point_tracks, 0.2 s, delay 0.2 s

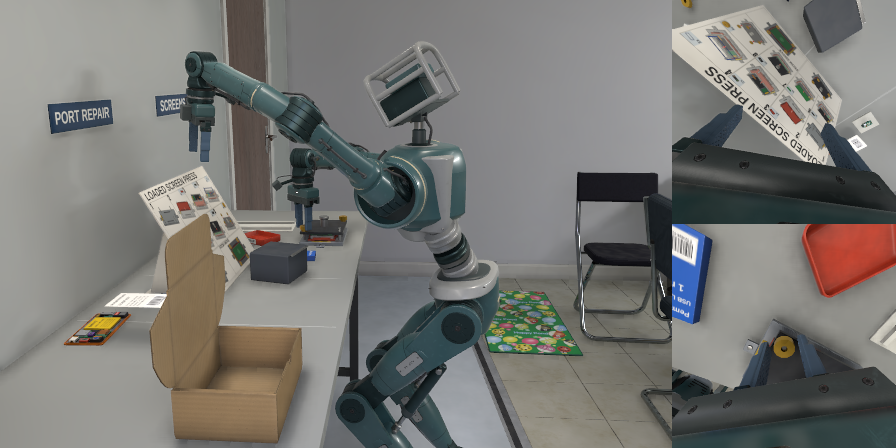R -100 3 1905, 1 97 23, -60 -18 78, 38. L -339 -178 1507, -10 95 29, 42 30 -85, 110. Base. Camera 504, -1 -97 -23
0: (301.9, 186.0, 1.877)
1: (308.1, 225.6, 1.883)
2: (297.7, 222.3, 1.928)
10: (199.3, 101.6, 1.472)
11: (204.1, 156.3, 1.452)
12: (191.9, 145.5, 1.563)
base: (0.000, 0.000, 0.000)

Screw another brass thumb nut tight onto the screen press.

0: (299.4, 173.6, 1.875)
1: (305.4, 213.4, 1.879)
2: (295.0, 210.2, 1.925)
